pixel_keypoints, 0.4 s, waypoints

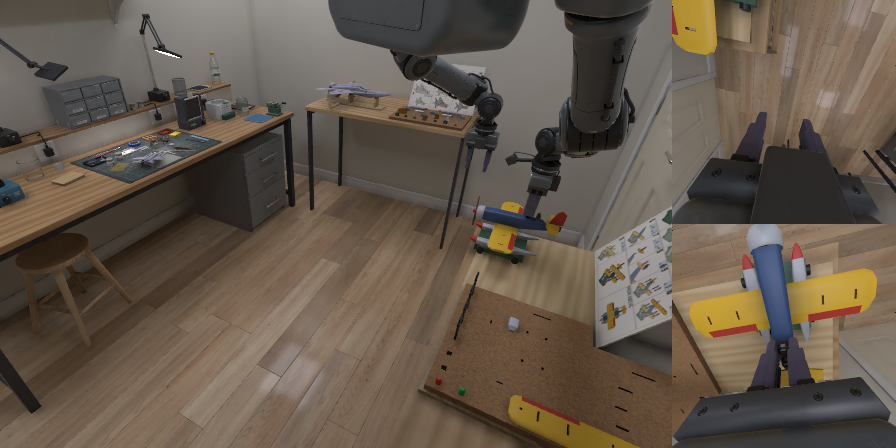R 559 -40 1088, -2 84 55, 48 -47 74, 16. L 491 -203 1317, -1 84 55, -87 -28 40, 48. Base. Camera 1534, 1 -84 -55

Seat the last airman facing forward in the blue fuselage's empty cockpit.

R705419498692478503692474493 L646363499 B500500500
